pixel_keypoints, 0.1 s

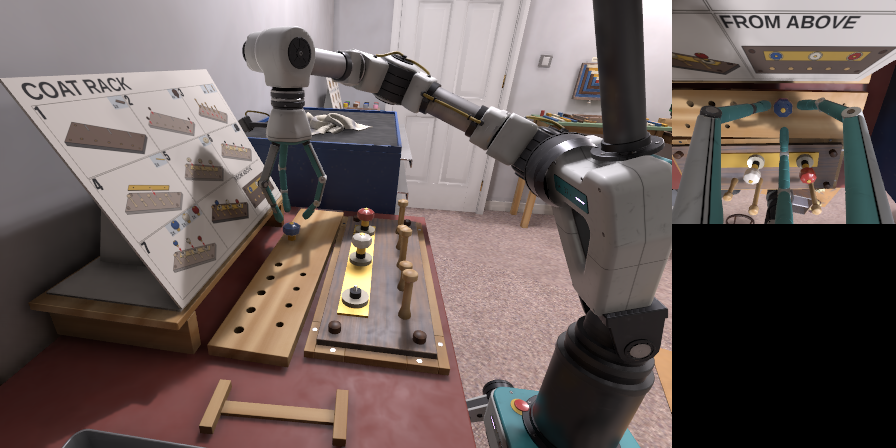R -91 -23 716, -3 91 42, 63 -31 72, 46, tips 0 -29 199, 26 15 200, -25 15 200. Base. Camera 362, 3 -91 -42

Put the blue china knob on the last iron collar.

R453396501444490504465477498t500500500i500500500m500500500
